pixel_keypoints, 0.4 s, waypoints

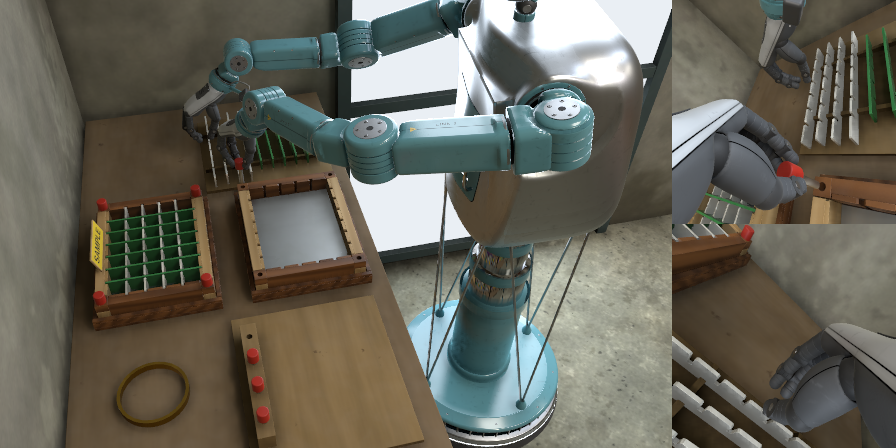R -324 -218 1677, 0 73 69, -97 16 -16, 12, tips 15 33 124, 21 60 125, 4 60 125. L -213 -139 1506, 0 73 69, 80 41 -43, 13, tips 15 -31 124, 21 -59 125, 4 -60 126. Base. Camera 1065, 0 -73 -69

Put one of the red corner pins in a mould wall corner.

R362305500377366500361368500t500499500i500500500m500500500 L401344507408413508401408504t499492498i500504499m500504498 B500500500
